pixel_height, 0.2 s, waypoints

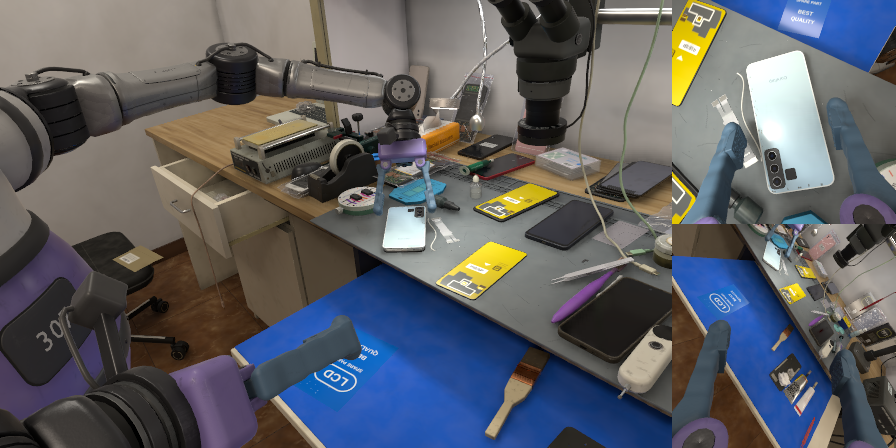R -76 255 277, 41 41 81, 87 -43 -23, 100. L 73 411 814, -9 82 -56, -99 1 16, 82. Camera 455, -6 47 88, 99 13 0

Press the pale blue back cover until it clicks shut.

R280358200 L403208045500500501500
